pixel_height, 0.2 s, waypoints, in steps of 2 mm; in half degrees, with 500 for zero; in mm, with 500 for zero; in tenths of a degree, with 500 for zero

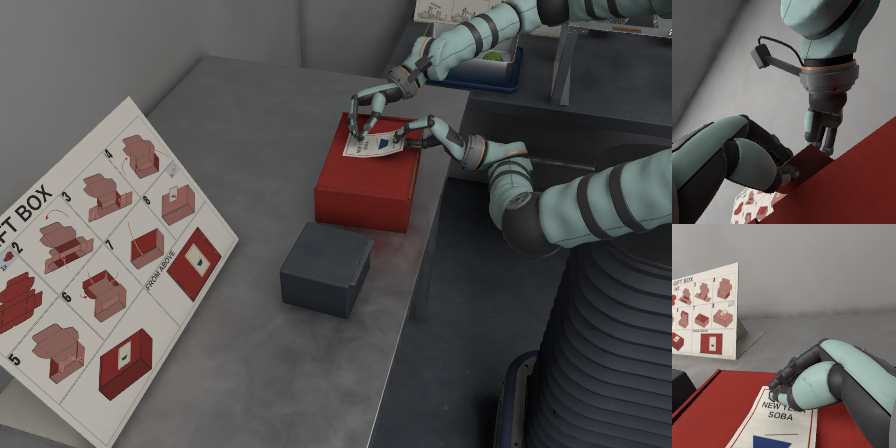R 38 652 980, -24 57 -79, -96 0 29, 0, tips 13 37 104, 18 45 105, 3 40 105. L 110 656 967, -92 34 17, 36 93 7, 0, tips 12 -34 104, 18 -42 105, 3 -45 105. Base. Camera 1556, -1 67 75, 100 1 0

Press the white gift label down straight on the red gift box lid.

R360137447500500500500t500502498i499498499m500500500 L399138450500500500500t502490496i499507497m500502499 B500500500
